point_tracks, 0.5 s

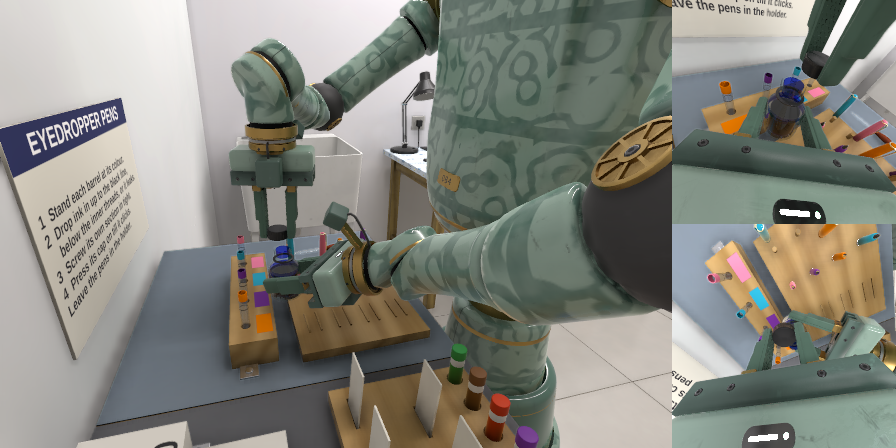R -87 7 550, 0 92 39, 100 1 -2, 29. L -78 78 549, -84 15 52, 45 -36 82, 46. Base. Camera 367, 0 -92 -39
0: (271.9, 147.1, 0.503)
1: (260.5, 227.5, 0.551)
2: (293.4, 227.9, 0.550)
10: (352.7, 268.7, 0.486)
11: (294.8, 265.2, 0.576)
12: (269.8, 286.3, 0.522)
base: (0.000, 0.000, 0.000)

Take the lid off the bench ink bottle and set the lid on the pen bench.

0: (263.8, 157.5, 0.619)
1: (264.4, 222.2, 0.671)
2: (273.2, 224.6, 0.661)
10: (352.3, 268.5, 0.487)
11: (292.8, 266.6, 0.573)
12: (271.7, 284.4, 0.527)
